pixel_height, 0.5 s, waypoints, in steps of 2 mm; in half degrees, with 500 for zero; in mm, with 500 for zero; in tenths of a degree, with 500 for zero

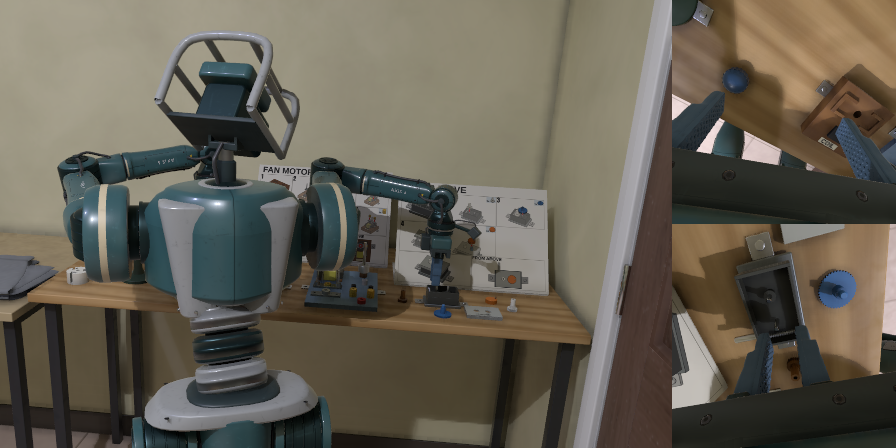R 277 501 1377, -1 100 0, -7 0 -100, 24. L -305 424 1433, 0 100 0, 96 0 29, 110. Base. Camera 1390, 1 26 97, 100 -5 0

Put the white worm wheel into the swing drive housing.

R509289437500500499500 B500500500
